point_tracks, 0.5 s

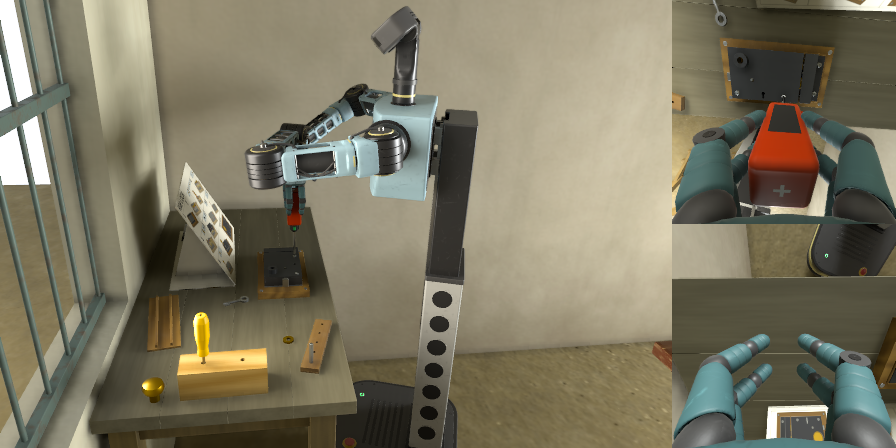R -155 -62 1944, -3 91 41, 13 41 -90, 28, tips 19 -22 131, 19 22 131, -19 22 131, -19 -22 131. L -126 -50 1622, -2 92 39, -20 -39 90, 34, tips 18 25 130, 19 -25 131, -19 -27 131, -19 23 130. Base. Camera 830, 2 -92 -40
0: (291.9, 174.3, 1.894)
1: (291.5, 203.3, 1.965)
2: (292.3, 208.5, 1.922)
3: (0.019, -0.022, 0.131)
4: (0.019, 0.022, 0.131)
5: (-0.019, 0.022, 0.131)
6: (-0.019, -0.022, 0.131)
10: (292.7, 168.1, 1.574)
11: (291.9, 203.2, 1.646)
12: (294.2, 209.7, 1.598)
13: (0.018, 0.025, 0.130)
14: (0.019, -0.025, 0.131)
15: (-0.019, -0.027, 0.131)
16: (-0.019, 0.023, 0.130)
base: (0.000, 0.000, 0.000)

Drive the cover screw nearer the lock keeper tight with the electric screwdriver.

0: (291.7, 174.4, 1.894)
1: (291.4, 203.4, 1.966)
2: (292.2, 208.5, 1.922)
3: (0.019, -0.023, 0.131)
10: (292.7, 169.6, 1.576)
11: (292.2, 205.5, 1.641)
12: (293.9, 210.2, 1.606)
13: (0.018, -0.014, 0.110)
14: (0.020, 0.029, 0.086)
15: (-0.018, 0.028, 0.085)
16: (-0.018, -0.029, 0.089)
